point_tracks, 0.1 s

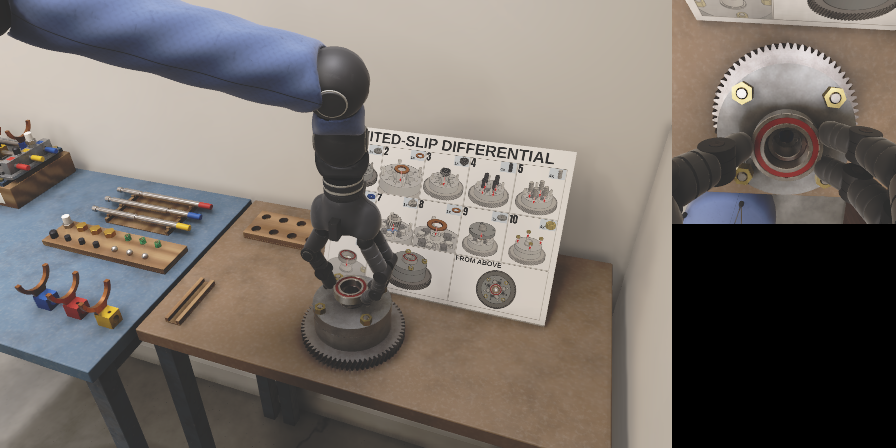R 22 98 933, 6 82 57, 92 18 -35, 50, tips 0 -36 176, 15 36 178, -15 36 178. Base. Camera 1524, -6 -82 -57
0: (344.9, 222.7, 0.864)
1: (329.0, 277.5, 0.945)
2: (368.4, 286.4, 0.921)
3: (0.000, -0.036, 0.176)
4: (0.015, 0.036, 0.178)
5: (-0.015, 0.036, 0.178)
base: (0.000, 0.000, 0.000)

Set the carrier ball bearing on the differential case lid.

0: (345.4, 225.2, 0.867)
1: (333.6, 280.5, 0.945)
2: (364.6, 287.6, 0.926)
3: (0.000, -0.022, 0.173)
4: (0.015, 0.025, 0.175)
5: (-0.015, 0.023, 0.175)
